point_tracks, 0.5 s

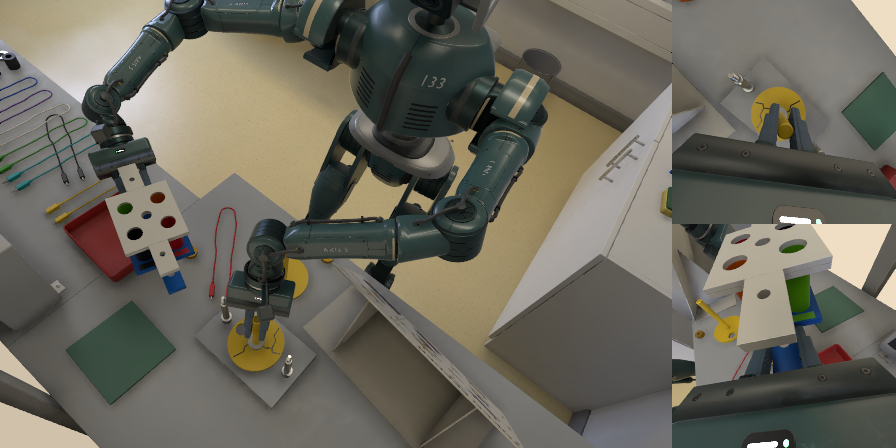R -385 -39 869, 36 93 6, -86 35 -37, 32. L -150 201 817, -20 82 53, -98 -20 -6, 15. Base. Camera 941, 14 -53 -83
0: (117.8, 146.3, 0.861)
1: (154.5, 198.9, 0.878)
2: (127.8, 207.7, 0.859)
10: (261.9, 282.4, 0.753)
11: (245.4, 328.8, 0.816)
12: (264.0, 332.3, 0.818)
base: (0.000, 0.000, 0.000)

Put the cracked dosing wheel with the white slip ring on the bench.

0: (117.9, 145.7, 0.861)
1: (146.4, 200.9, 0.871)
2: (136.1, 204.3, 0.864)
10: (262.8, 255.6, 0.681)
11: (248.6, 309.3, 0.745)
12: (260.8, 311.8, 0.746)
